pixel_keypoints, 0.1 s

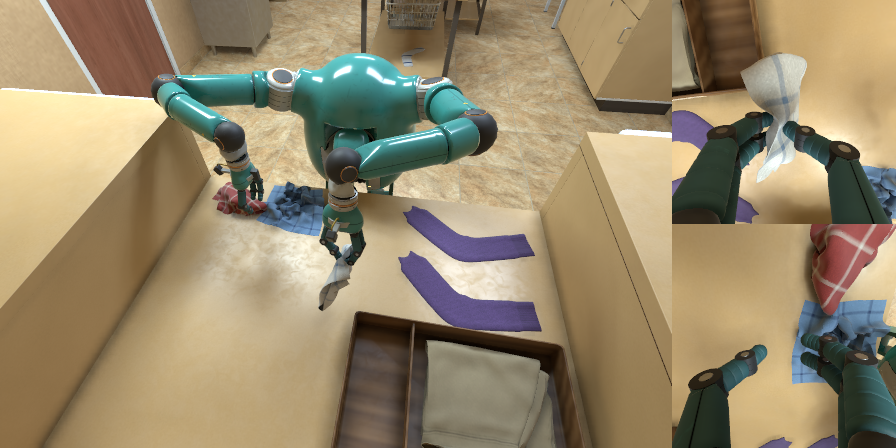R -244 -63 1028, 6 64 77, 21 -76 61, 37, tips 0 -27 145, 12 26 147, -12 26 146. L 14 76 809, -1 80 61, -93 -23 29, 2, tips 0 7 143, 12 -12 146, -12 -11 146. Base. Camera 878, -5 -64 -77

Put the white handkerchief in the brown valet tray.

R406421500414475503419459497t500499500i500500500m500500500 L519485483514548482519551483t500485492i500516493m500515493
